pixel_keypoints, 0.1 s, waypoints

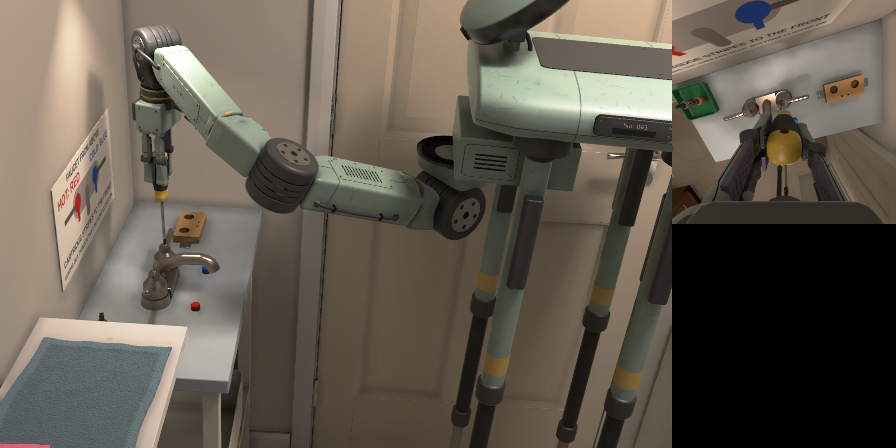R -334 -103 1607, -7 87 49, 29 -45 84, 31. Camera 954, 6 -87 -49

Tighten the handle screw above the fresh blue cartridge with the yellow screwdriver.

R323327499318420502333410496
